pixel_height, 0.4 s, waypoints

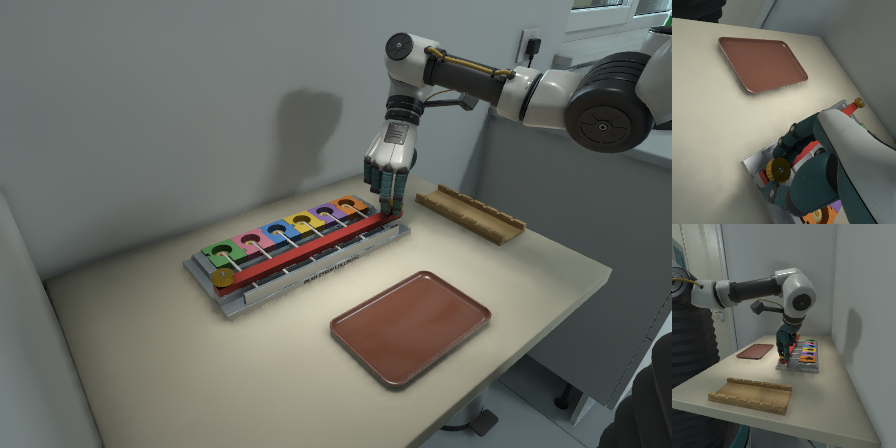R 112 368 663, 0 100 0, -36 0 -93, 26, tips 15 24 124, 24 65 126, 6 66 125, -10 40 66, -21 39 59. Base. Camera 425, 1 53 85, 100 -2 0

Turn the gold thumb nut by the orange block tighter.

R394202057500550499484t500503500i500496499m500494500r500500500l501500499 B500500500
